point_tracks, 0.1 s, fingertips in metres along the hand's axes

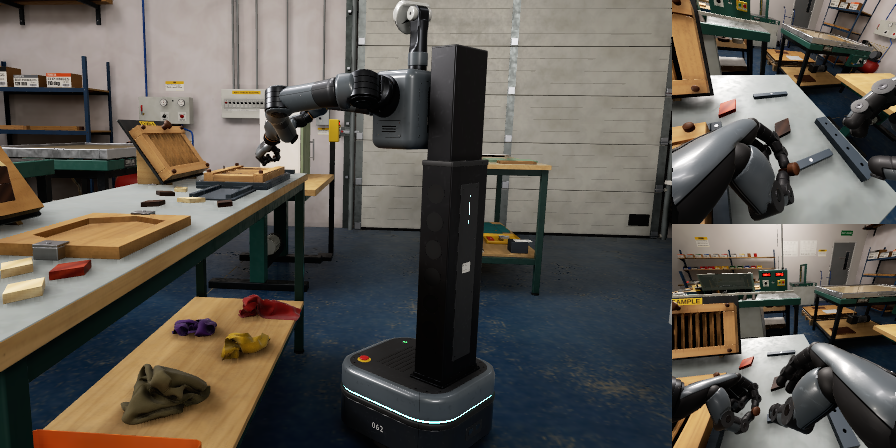R -230 -363 2401, -31 87 -38, -87 -10 49, 26, tips 17 26 124, 25 68 125, 6 68 125, -13 40 67. L -266 -260 2363, 34 60 72, 94 -19 -28, 0, tips 16 -34 108, 24 -51 109, 6 -44 68, -13 -41 60. Base. Camera 1051, 2 -99 -17
0: (290.7, 115.5, 2.446)
1: (285.5, 138.0, 2.389)
2: (276.7, 137.8, 2.412)
3 thumb: (0.017, 0.026, 0.124)
4 index: (0.025, 0.068, 0.125)
5 middle: (0.006, 0.068, 0.125)
6 ring: (-0.013, 0.040, 0.067)
10: (259.0, 140.9, 2.276)
11: (273.7, 160.5, 2.360)
12: (269.4, 161.6, 2.366)
13 thumb: (0.016, -0.034, 0.108)
14 index: (0.024, -0.051, 0.109)
15 middle: (0.006, -0.044, 0.068)
16 ring: (-0.013, -0.041, 0.060)
base: (0.000, 0.000, 0.000)

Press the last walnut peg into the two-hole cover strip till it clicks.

0: (290.4, 117.3, 2.442)
1: (284.7, 140.0, 2.385)
2: (275.9, 139.5, 2.408)
3 thumb: (0.017, 0.025, 0.124)
10: (259.0, 141.0, 2.276)
11: (273.7, 160.6, 2.360)
12: (269.4, 161.6, 2.366)
13 thumb: (0.017, -0.037, 0.106)
14 index: (0.024, -0.048, 0.107)
15 middle: (0.006, -0.044, 0.067)
16 ring: (-0.013, -0.042, 0.060)
